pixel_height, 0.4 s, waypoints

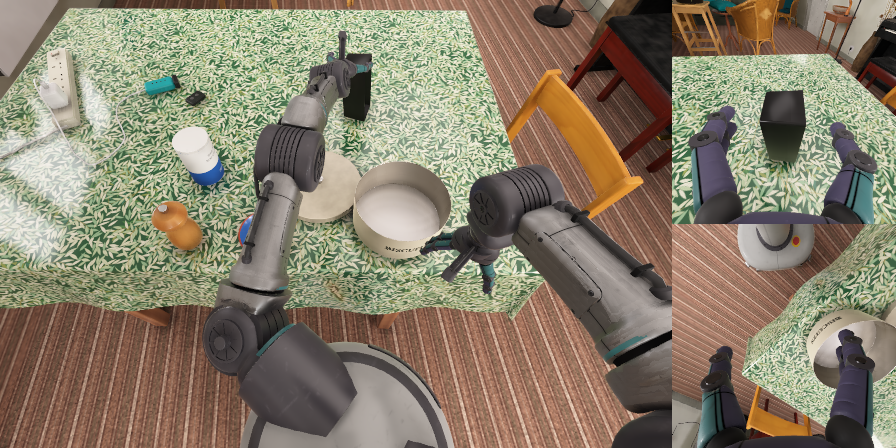R 172 437 174, 0 100 0, -76 0 65, 83, tips 0 -50 96, 8 49 97, -8 49 97. L 32 457 668, 25 38 89, 96 0 -27, 79, tips 0 45 96, 8 -45 97, -8 -45 97. Camera 651, 0 87 49, 100 0 0

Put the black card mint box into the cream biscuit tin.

R456266215 L350057197503500499502t500501500i500499500m500499500
